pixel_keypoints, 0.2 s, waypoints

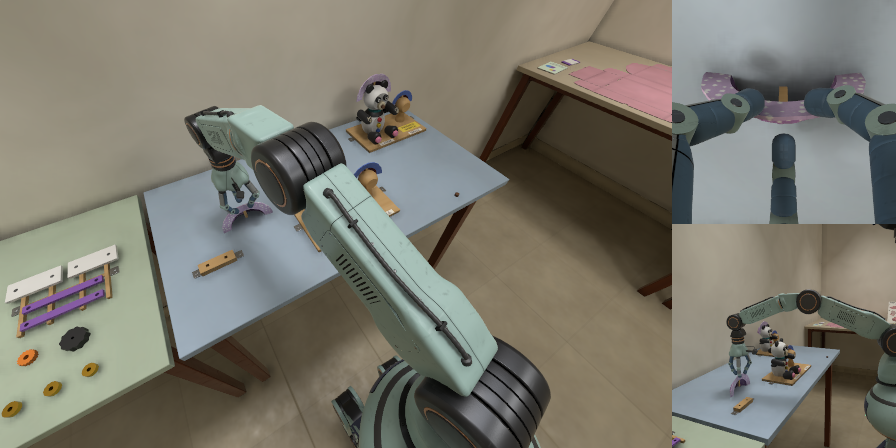R -281 -59 786, 1 62 79, -100 3 -2, 32, tips 0 -24 146, 21 12 147, -21 12 146. Base. Head -31 52. Camera 675, 0 -62 -79

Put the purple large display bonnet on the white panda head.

R393427511413472510398471510t500504500i495497500m504498500 B500499500 E504500
